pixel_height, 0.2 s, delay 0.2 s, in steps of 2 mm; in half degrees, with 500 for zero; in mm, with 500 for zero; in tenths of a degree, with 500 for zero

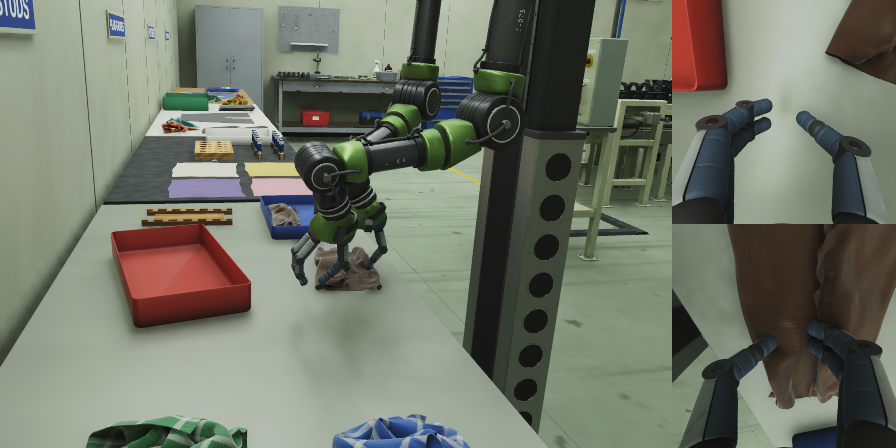R 76 479 1292, -7 100 -1, -99 -7 -9, 33, tips 0 -17 145, 12 33 148, -12 33 149. L -28 429 1074, -31 94 14, 90 24 36, 27, tips 0 22 146, 12 -21 146, -12 -21 146. Base. Camera 1316, 1 29 96, 100 -4 0

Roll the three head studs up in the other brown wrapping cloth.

R360263418500500500518t500498501i500517499m500517499 L313275444500500500501t500500500i500499500m500499500 B500500500
